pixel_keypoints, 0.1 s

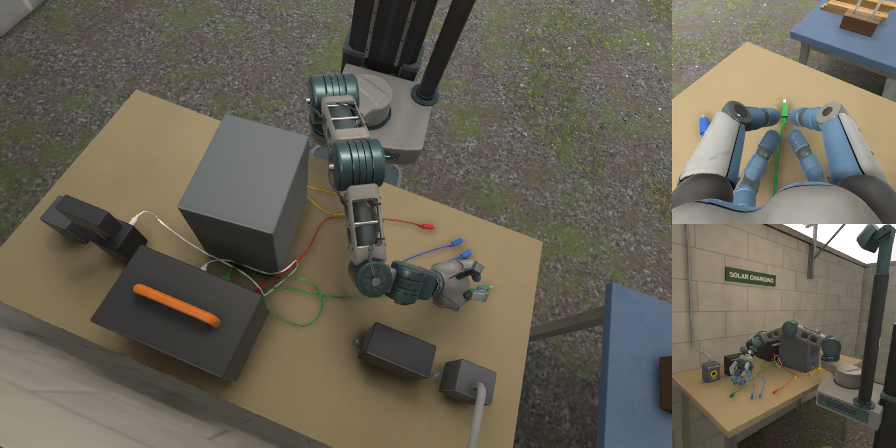R 334 152 914, 76 14 64, -32 93 17, 22, tips 0 -20 157, 20 0 158, 0 20 157, -21 0 157. Base. Camera 922, 9 -42 -90

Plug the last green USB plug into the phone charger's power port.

R606588499637577499630604500i500500500m500500500r500500500
